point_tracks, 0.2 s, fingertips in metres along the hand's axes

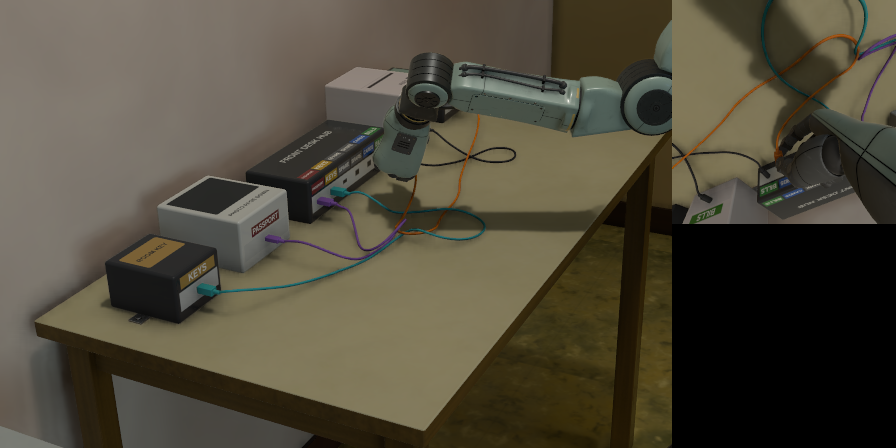R 116 -136 1999, -7 -15 99, -28 95 12, 0, tips 24 64 144, 29 87 152, 7 49 77, -13 45 71. Base. Camera 805, -5 -91 -42
0: (408.7, 152.4, 1.880)
1: (401.4, 141.3, 1.998)
2: (398.1, 152.1, 2.000)
3 thumb: (0.024, 0.064, 0.144)
4 index: (0.029, 0.087, 0.152)
5 middle: (0.007, 0.049, 0.077)
6 ring: (-0.013, 0.045, 0.071)
base: (0.000, 0.000, 0.000)

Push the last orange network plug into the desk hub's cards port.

0: (411.5, 154.3, 1.887)
1: (399.4, 142.9, 2.004)
2: (397.7, 154.1, 2.006)
3 thumb: (0.027, 0.075, 0.137)
4 index: (0.028, 0.073, 0.149)
